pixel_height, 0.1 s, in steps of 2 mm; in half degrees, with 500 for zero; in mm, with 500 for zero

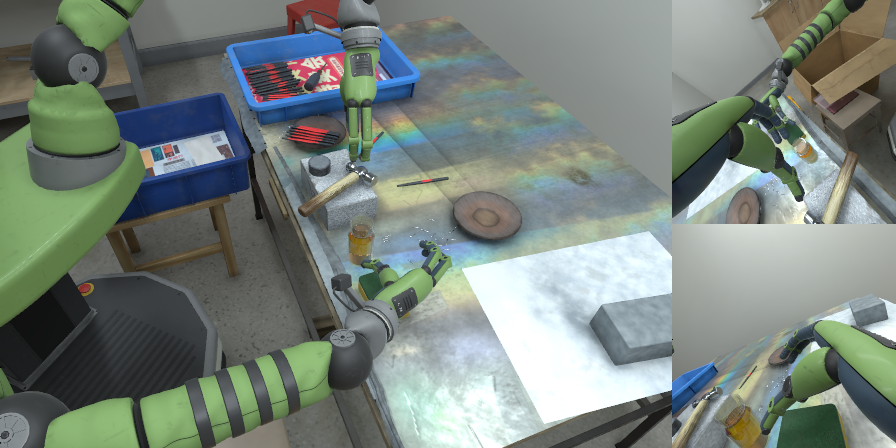R 105 659 548, -3 44 90, 96 -23 14, 88, tips 15 -11 143, 23 92 144, 6 93 144. L 34 533 712, 0 100 0, -12 0 99, 70, tips 15 2 145, 23 -83 144, 7 -84 144. Camera 1462, 0 72 69, 100 0 0

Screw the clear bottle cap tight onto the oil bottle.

done
